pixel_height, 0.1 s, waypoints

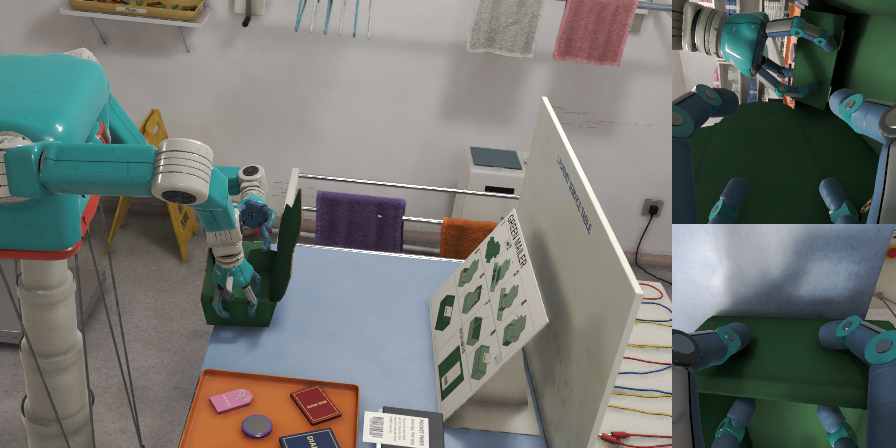R -118 1039 1467, 16 97 16, -71 1 70, 67, tips 0 -37 123, 38 0 123, 0 43 123, -37 0 123. L -108 972 1643, 8 15 -99, -77 63 3, 78, tips 0 46 123, 46 0 123, 0 -46 123, -45 0 123. Base. Camera 1087, 4 49 87, 100 -9 0

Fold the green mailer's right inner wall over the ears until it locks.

R238304046503495511497t500499500i500500499m500496500r500500500 L250237109500500503501t500500500i500500500m500501500r500500500 B500500500
